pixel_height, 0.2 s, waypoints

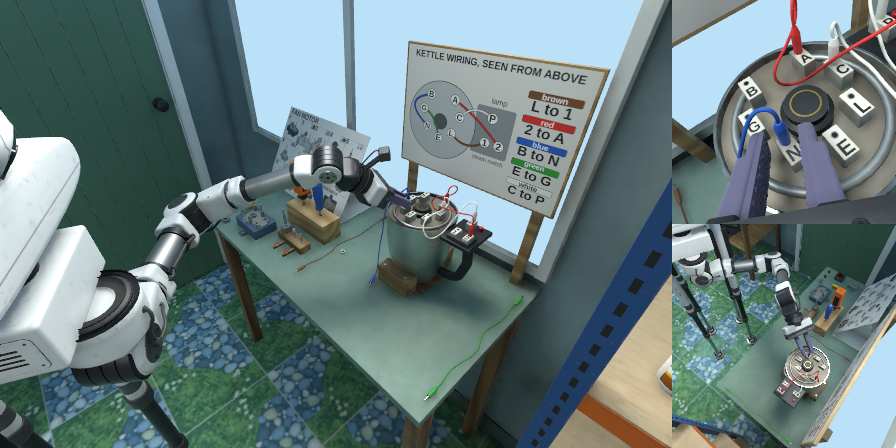R 138 493 743, 78 58 23, 28 1 -96, 22. Base. Camera 726, -3 60 80, 100 5 0

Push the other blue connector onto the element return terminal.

R394192257500499500500 B500500500
